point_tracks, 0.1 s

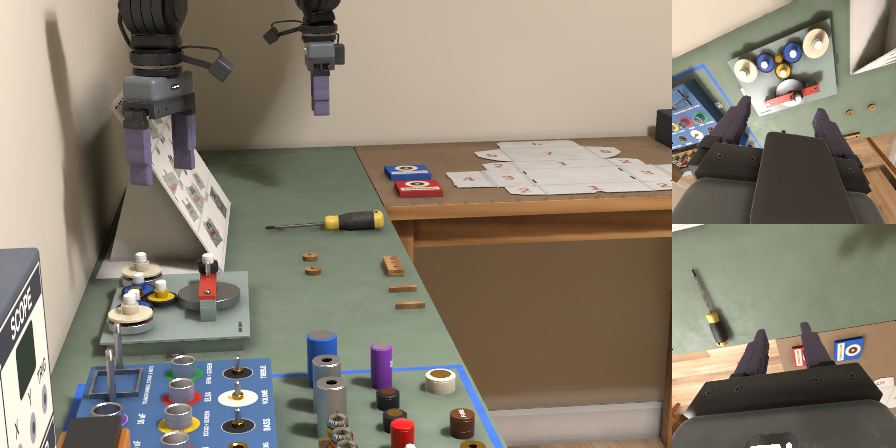R -29 -219 2043, 2 96 27, -9 -27 96, 46. L -225 -74 1433, 1 96 27, 42 -25 87, 90. Base. Camera 526, -2 -96 -27
0: (317.9, 40.5, 2.010)
1: (320.7, 108.5, 2.011)
2: (318.1, 102.5, 2.074)
10: (157.1, 74.9, 1.401)
11: (185.2, 158.2, 1.481)
12: (138.1, 175.8, 1.385)
base: (0.000, 0.000, 0.000)

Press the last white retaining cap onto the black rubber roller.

0: (318.1, 40.6, 2.010)
1: (320.9, 108.6, 2.011)
2: (318.2, 102.6, 2.074)
10: (157.5, 77.7, 1.402)
11: (185.7, 160.7, 1.483)
12: (138.5, 178.4, 1.387)
